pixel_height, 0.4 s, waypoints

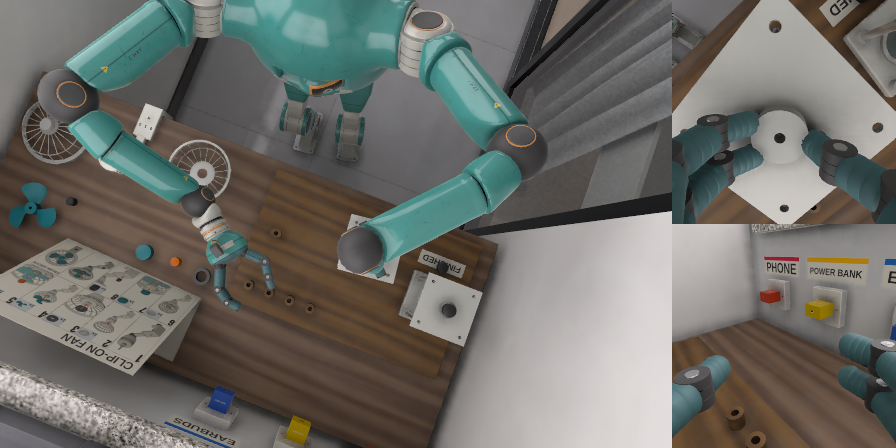R -182 911 -85, 50 7 -86, -86 -1 -51, 69, tips 0 -44 145, 12 43 147, -12 43 146. L 75 866 9, 16 99 1, 42 -5 -91, 24, tips 0 20 145, 12 -23 146, -12 -20 146. Base. Camera 1086, 0 100 7, 100 0 0

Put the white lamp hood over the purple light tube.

R252292175500500500501t500501500i500501500m500501500 L371249211503500511485t500467482i500529488m500524489 B500500500
